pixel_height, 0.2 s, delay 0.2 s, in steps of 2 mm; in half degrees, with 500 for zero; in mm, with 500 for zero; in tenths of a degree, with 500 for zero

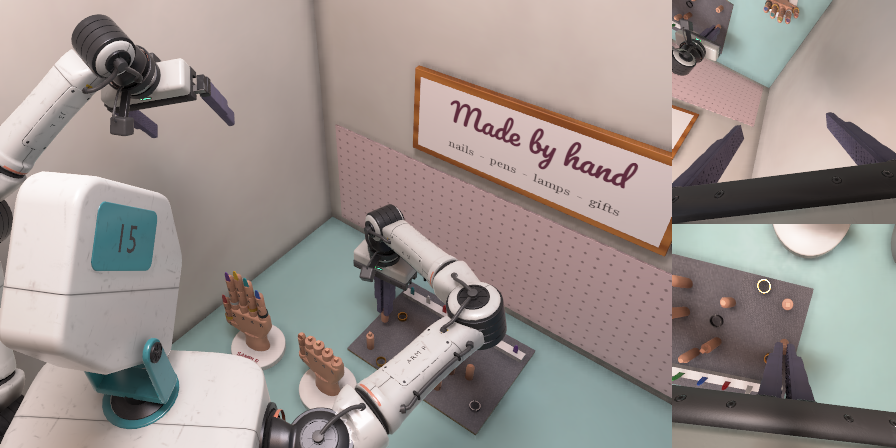R 47 1056 859, 0 100 0, -81 0 59, 6. L -280 551 862, 15 82 55, -99 15 4, 128. Base. Camera 1930, -4 68 73, 100 6 0

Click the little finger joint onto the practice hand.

R375303466499558500494 L189122690 B500500500
